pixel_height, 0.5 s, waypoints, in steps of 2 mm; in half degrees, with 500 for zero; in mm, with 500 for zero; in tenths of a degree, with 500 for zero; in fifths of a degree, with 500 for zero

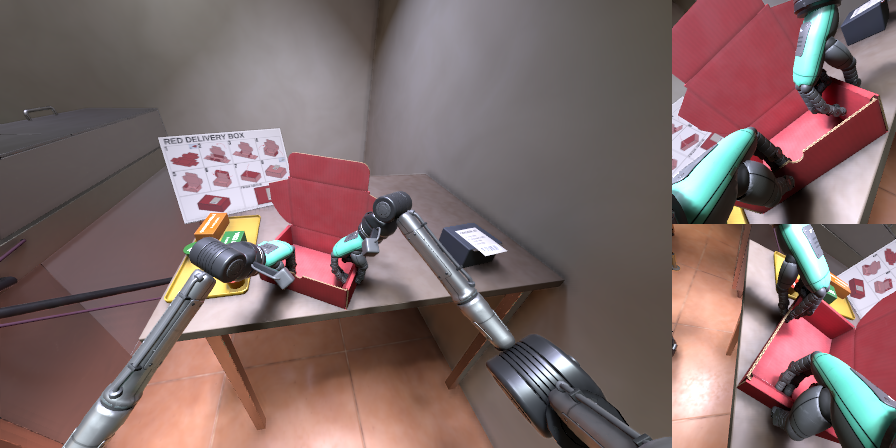R 50 421 382, 19 98 -8, -90 20 38, 19, tips 15 31 123, 24 64 125, 6 66 125, -10 41 63, -21 39 57. L -107 415 377, 8 98 18, -37 19 -91, 0, tips 15 -40 124, 25 -51 126, 6 -51 124, -10 -43 56, -22 -41 51. Base. Head -10 26. Camera 1287, 2 56 83, 100 -3 0

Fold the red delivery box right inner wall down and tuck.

R350277432500500500481t505539480i497482494m499482493r499502495l501501496 L286280429498500501501t507461477i492523488m499518489r500501500l501501500 E501501
